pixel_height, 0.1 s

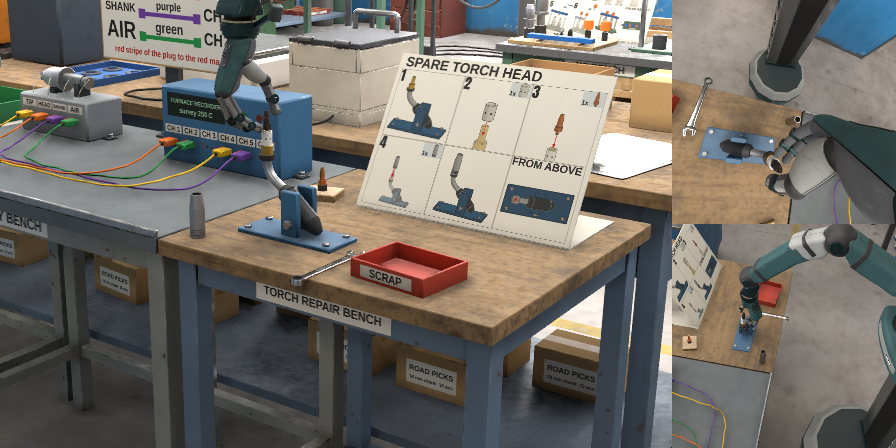R -117 384 1799, 55 80 23, -74 60 -31, 25, tips 15 26 124, 24 66 125, 6 67 125. Base. Camera 582, 0 30 95, 100 -1 0

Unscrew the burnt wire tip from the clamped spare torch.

R263115198500558500499t500500500i500500500m500500500 B500500500
